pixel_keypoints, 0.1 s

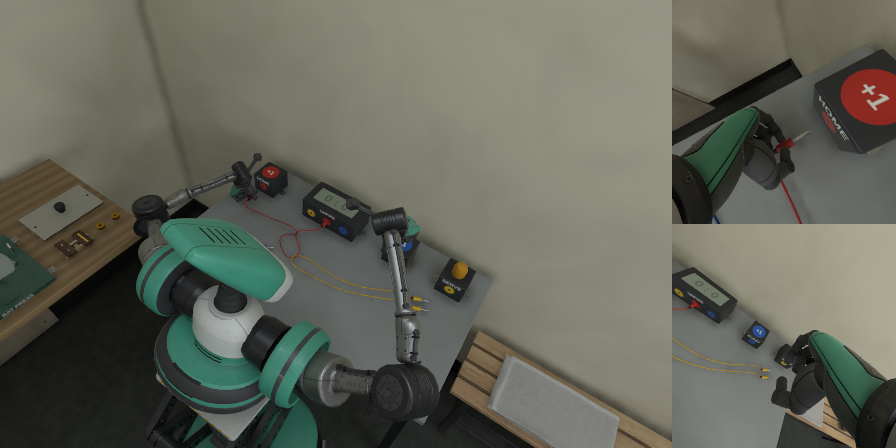R 144 51 1061, -7 65 75, 55 -61 58, 12, tips 17 28 106, 18 66 108, 6 44 74, -10 40 66, -21 39 60. L -340 -100 1641, 36 60 72, 80 21 -57, 1, tips 18 -35 106, 18 -59 107, 6 -45 62, -10 -44 56, -22 -42 51. Base. Camera 1230, 7 -65 -75

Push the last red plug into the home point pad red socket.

R562482500550536498557521502t501500501i500499500m500500501r500500500l500500500 L401431502416461503415460499t501492497i502509495m500500500r500500500l500500500 B500500500
